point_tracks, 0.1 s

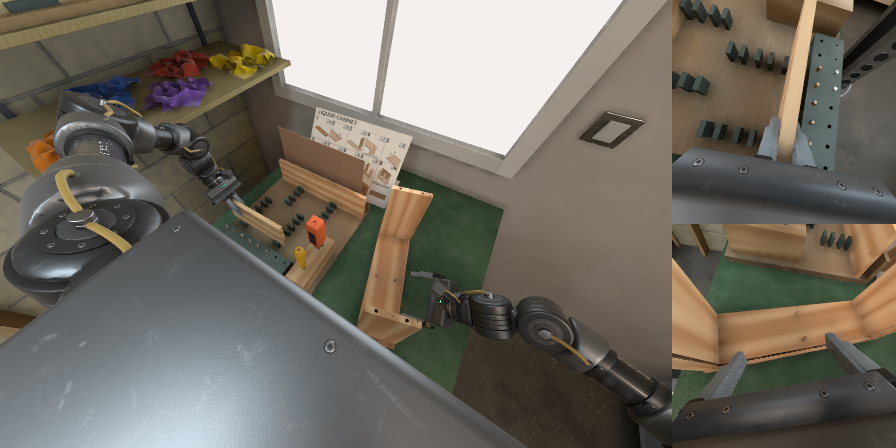R 217 204 646, -52 6 85, 32 -91 26, 110. L -341 -49 813, 48 72 50, -53 69 -48, 15. Base. Head 34 55. Camera 761, 0 -57 -82
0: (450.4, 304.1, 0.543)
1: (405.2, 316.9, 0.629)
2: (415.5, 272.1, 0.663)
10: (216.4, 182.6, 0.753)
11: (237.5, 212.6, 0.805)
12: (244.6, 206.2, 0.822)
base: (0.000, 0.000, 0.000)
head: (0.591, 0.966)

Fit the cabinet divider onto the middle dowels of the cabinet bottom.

0: (450.7, 304.7, 0.540)
1: (402.7, 314.9, 0.623)
2: (418.7, 272.8, 0.663)
10: (213.6, 178.2, 0.737)
11: (237.0, 207.7, 0.792)
12: (241.2, 204.0, 0.801)
